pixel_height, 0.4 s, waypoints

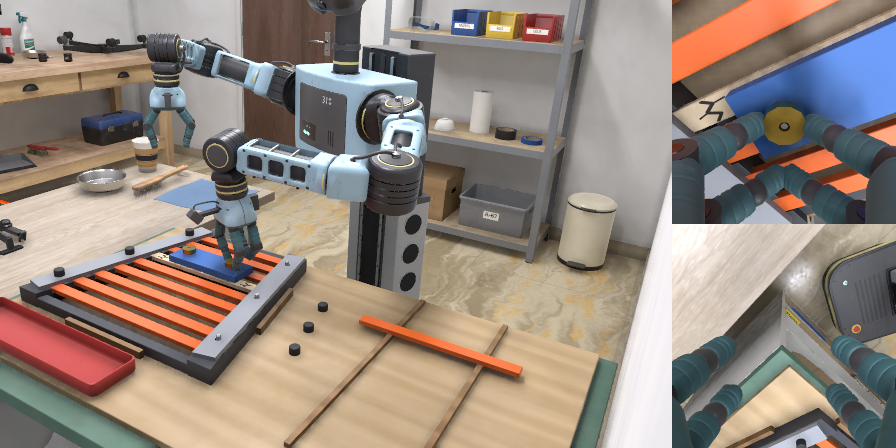R -391 389 1453, 0 100 0, 97 0 25, 60, tips 19 -38 131, 19 38 131, -19 37 131, -19 -38 131. L -166 516 1070, 8 100 5, -57 0 82, 19, tips 18 18 129, 19 -18 130, -19 -4 125, -19 5 125. Base. Camera 587, 2 38 93, 100 -4 0

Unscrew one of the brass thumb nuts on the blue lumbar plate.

R170139199t500500500i500500501m500500500r500500500 L232255072501379500486t500463474i500550451m500536463r500464463 B500500500
